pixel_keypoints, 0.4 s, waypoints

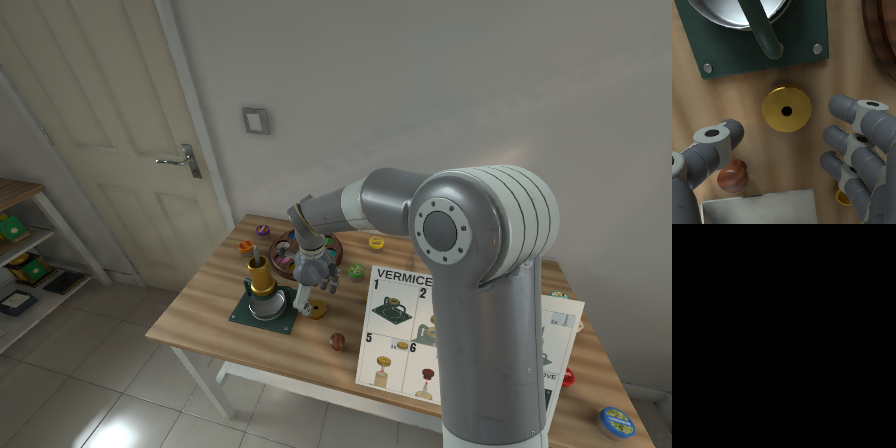R -58 205 778, 0 79 62, 44 -55 71, 73, tips 0 -49 176, 30 48 178, 0 47 178, -30 49 178. Base. Camera 723, 0 -78 -62

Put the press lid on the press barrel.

R477568515471627518485594509t500503500i500498500m500498500r500497500 B500500500
